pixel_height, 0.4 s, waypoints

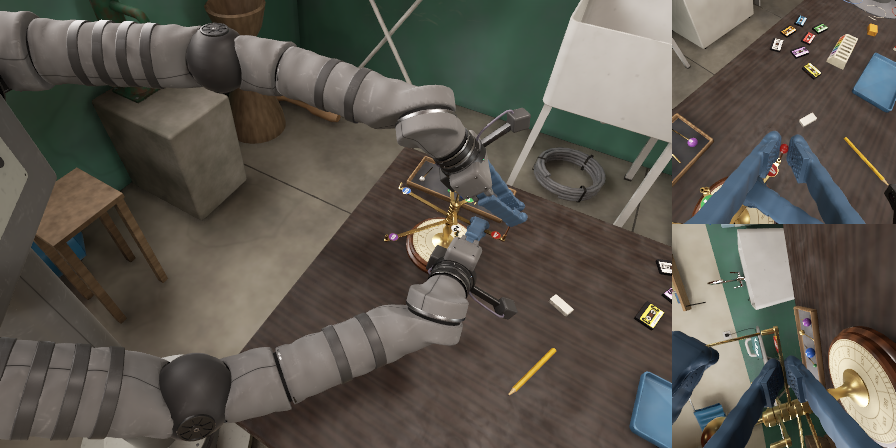R 257 611 499, 49 26 83, -15 97 -21, 3. L 295 539 473, 70 71 -7, -11 1 -99, 8. Camera 722, 0 77 64, 100 0 0

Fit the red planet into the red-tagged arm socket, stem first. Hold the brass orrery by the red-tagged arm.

R476227111500500501497 L512213179500500500492
